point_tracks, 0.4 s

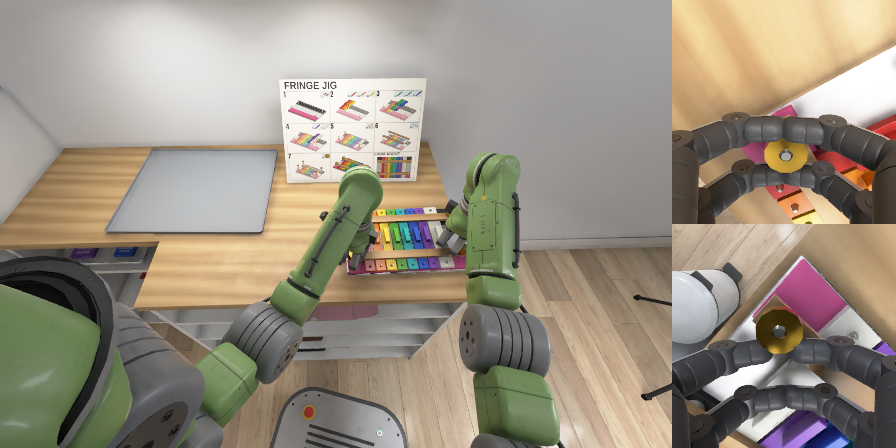R 305 54 757, 0 60 80, -68 59 -44, 9, tips 18 -14 130, 18 11 129, -18 6 130, -18 -4 130. L 46 85 737, 0 59 81, 47 -71 52, 0, tips 19 5 126, 18 -6 127, -18 -5 130, -18 5 130. Base. Camera 676, 0 -59 -81
0: (466.9, 215.3, 0.661)
1: (453.1, 239.9, 0.763)
2: (447.5, 246.8, 0.751)
3: (0.018, -0.014, 0.130)
4: (0.018, 0.011, 0.129)
5: (-0.018, 0.006, 0.130)
6: (-0.018, -0.004, 0.130)
10: (355.6, 229.2, 0.640)
11: (354.6, 253.0, 0.742)
12: (351.3, 259.0, 0.732)
13: (0.019, 0.005, 0.126)
14: (0.018, -0.006, 0.127)
15: (-0.018, -0.005, 0.130)
16: (-0.018, 0.005, 0.130)
base: (0.000, 0.000, 0.000)

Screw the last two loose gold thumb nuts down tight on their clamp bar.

0: (467.0, 215.7, 0.660)
1: (452.2, 241.3, 0.761)
2: (448.3, 245.9, 0.753)
3: (0.018, 0.004, 0.118)
4: (0.018, -0.010, 0.113)
5: (-0.018, -0.020, 0.109)
6: (-0.018, 0.021, 0.110)
10: (357.4, 228.5, 0.638)
11: (356.2, 252.5, 0.740)
12: (352.8, 258.5, 0.729)
13: (0.019, -0.004, 0.120)
14: (0.018, 0.012, 0.114)
15: (-0.018, 0.022, 0.110)
16: (-0.018, -0.022, 0.109)
